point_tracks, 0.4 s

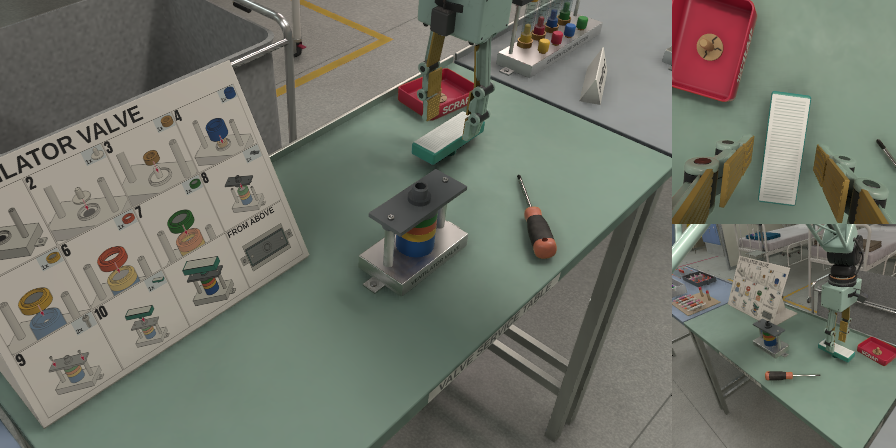R 196 -185 1220, 1 75 66, 71 46 -54, 74. Camera 736, 0 -75 -66
0: (458.1, 49.4, 1.141)
1: (429.0, 103.6, 1.245)
2: (472.8, 124.8, 1.195)

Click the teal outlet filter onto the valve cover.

0: (456.9, 63.9, 1.158)
1: (427.8, 116.2, 1.262)
2: (471.0, 137.8, 1.212)
